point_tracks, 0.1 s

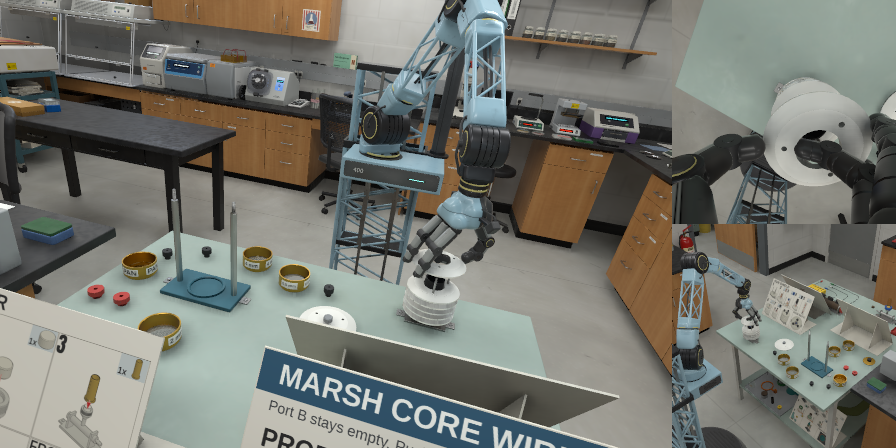R 276 87 947, -9 89 46, -96 4 -26, 30, tips 0 -32 159, 30 103 172, 0 21 160, -30 102 172. Base. Camera 619, 11 -90 -43
0: (464.7, 214.5, 0.892)
1: (462.0, 259.6, 0.954)
2: (443.0, 260.9, 0.940)
3: (0.000, -0.032, 0.159)
4: (0.030, 0.103, 0.172)
5: (0.000, 0.021, 0.160)
6: (-0.030, 0.102, 0.172)
base: (0.000, 0.000, 0.000)

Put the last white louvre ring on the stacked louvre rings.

0: (463.5, 219.8, 0.895)
1: (458.3, 264.8, 0.954)
2: (445.0, 265.8, 0.945)
3: (0.000, -0.025, 0.155)
4: (0.030, 0.095, 0.176)
5: (0.000, 0.019, 0.159)
6: (-0.030, 0.097, 0.175)
